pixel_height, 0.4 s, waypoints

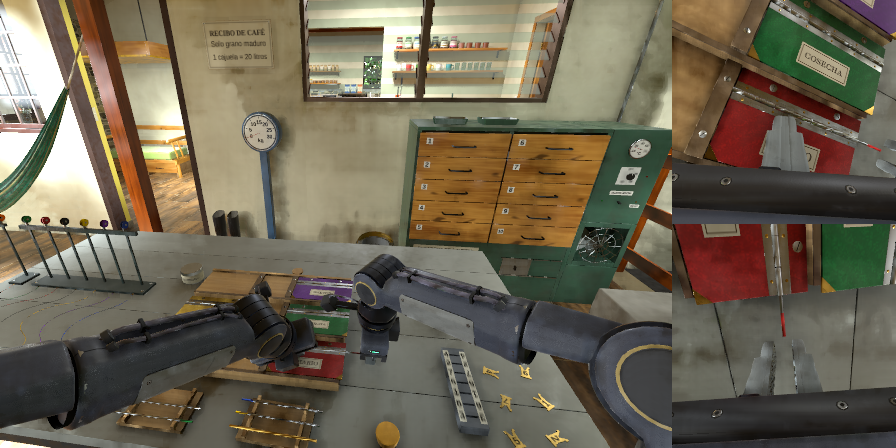R 72 496 458, 0 97 24, 12 -24 96, 16. L -77 487 457, 17 81 56, 95 -29 13, 0. Camera 530, 0 41 91, 100 0 0

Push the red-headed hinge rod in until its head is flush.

R368352033500501497484 L297350042500500500500
